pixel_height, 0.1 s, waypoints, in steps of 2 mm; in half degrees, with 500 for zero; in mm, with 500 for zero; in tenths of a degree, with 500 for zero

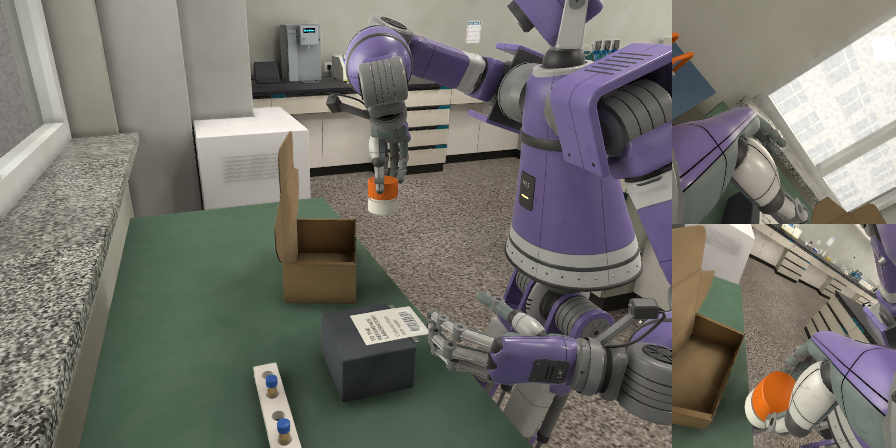R 89 285 879, 0 100 0, 29 0 96, 49, tips 15 16 124, 21 80 126, 4 79 125, -12 74 122. L 161 348 531, -56 -8 82, 82 0 57, 76, tips 15 -1 125, 21 -93 126, 4 -92 126, -13 -93 121. Base. Camera 1455, 0 39 92, 100 1 0

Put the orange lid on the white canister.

R382180585500501500486t502529493i500483497m501488497r500500500 L461309553500501500499t500499500i500500500m500500500r500500500 B501492479
